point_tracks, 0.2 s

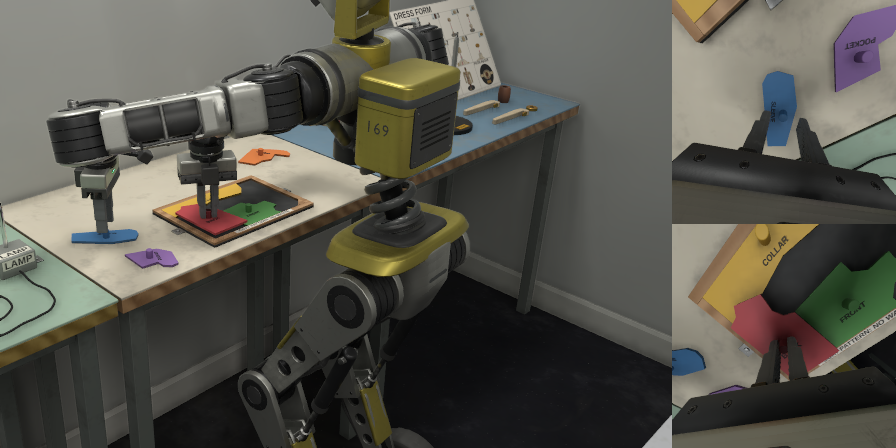R -259 -25 1664, -4 89 45, 95 -10 29, 11. L -449 -6 1593, -4 89 45, 2 45 -89, 37. Base. Camera 767, 4 -89 -45
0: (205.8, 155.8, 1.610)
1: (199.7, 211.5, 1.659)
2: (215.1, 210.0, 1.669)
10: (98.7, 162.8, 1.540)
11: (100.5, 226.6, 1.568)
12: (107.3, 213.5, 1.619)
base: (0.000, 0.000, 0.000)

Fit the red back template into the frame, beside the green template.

0: (205.9, 156.6, 1.611)
1: (202.6, 212.0, 1.661)
2: (212.4, 211.1, 1.667)
10: (98.5, 167.9, 1.545)
11: (100.4, 231.4, 1.573)
12: (107.1, 218.2, 1.625)
